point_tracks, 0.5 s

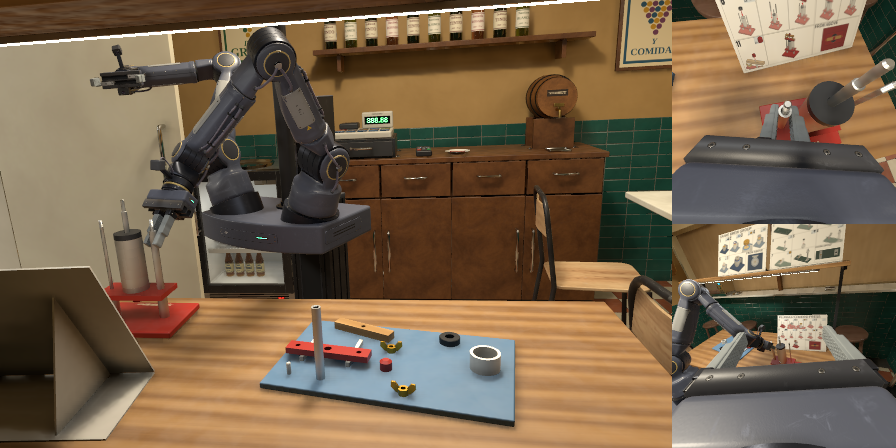R -624 -406 1438, 20 30 -93, -98 13 -17, 110. L -401 38 1116, -24 88 -41, -91 -6 41, 15. Base. Camera 491, -5 -97 -25
0: (122.8, 78.4, 1.550)
1: (138.8, 78.0, 1.449)
2: (90.6, 81.6, 1.427)
10: (173.4, 193.7, 1.166)
11: (146.9, 239.6, 1.123)
12: (159.0, 240.8, 1.109)
base: (0.000, 0.000, 0.000)

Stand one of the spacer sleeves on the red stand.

0: (122.9, 78.4, 1.550)
1: (138.9, 78.0, 1.450)
2: (90.7, 81.6, 1.427)
10: (173.6, 194.6, 1.165)
11: (145.3, 240.5, 1.126)
12: (161.3, 242.0, 1.107)
